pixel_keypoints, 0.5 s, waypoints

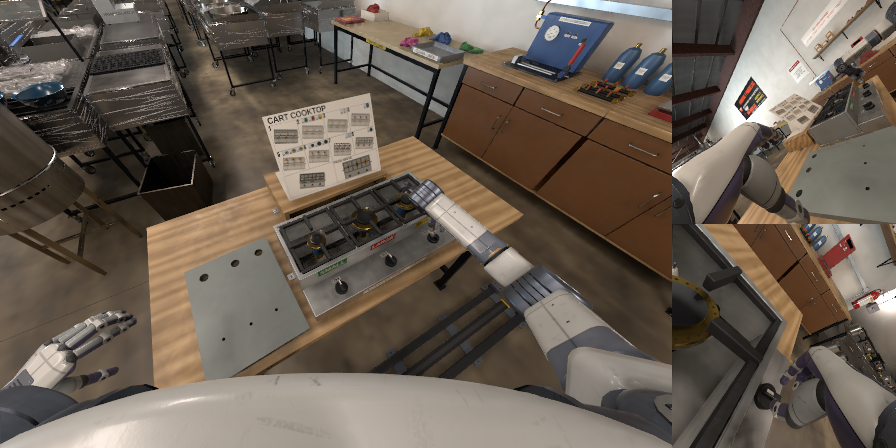R 353 25 776, 11 75 65, 89 -36 28, 13, tips 15 27 124, 15 67 125, 6 43 74, -10 40 66, -22 39 59. L -439 250 454, 32 3 95, -38 92 10, 96, tips 15 12 123, 21 -106 124, 4 -106 125, -13 -107 121, -28 -104 102. Base. Head 0 52. Camera 1522, 0 -62 -79

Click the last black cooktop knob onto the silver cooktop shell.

R639462343624514360630510358t500500500i500500500m500500499r500500500l500500499 L187739499t500500500i500500500m500500500r500500501l500500499 B500500500
